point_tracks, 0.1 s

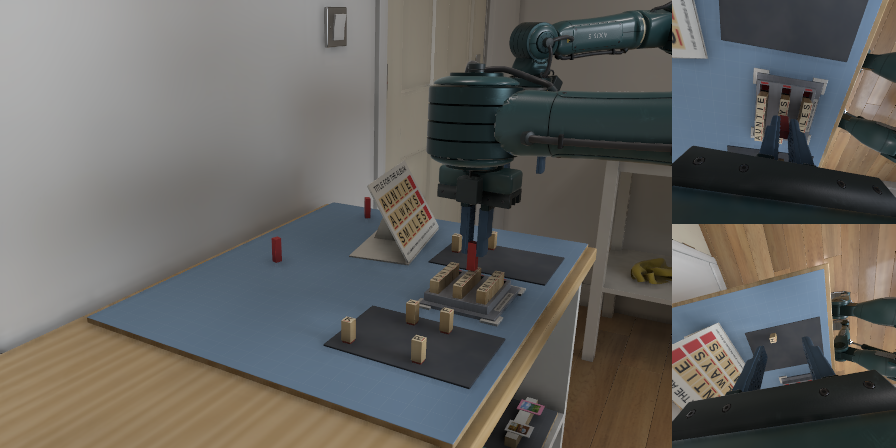R 330 -105 1123, 1 95 31, 85 16 -49, 50. L 208 33 953, 0 95 31, 81 18 -55, 12. Base. Camera 1222, -1 -95 -31
0: (528.0, 94.4, 1.085)
1: (502.7, 161.2, 1.140)
2: (542.3, 165.5, 1.105)
10: (479.6, 167.0, 0.916)
11: (484.0, 247.5, 0.944)
12: (463.8, 243.1, 0.962)
base: (0.000, 0.000, 0.000)

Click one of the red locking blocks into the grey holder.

0: (527.9, 94.5, 1.085)
1: (502.7, 161.3, 1.140)
2: (542.3, 165.6, 1.105)
10: (503.9, 165.0, 0.926)
11: (504.4, 243.7, 0.959)
12: (491.5, 241.4, 0.969)
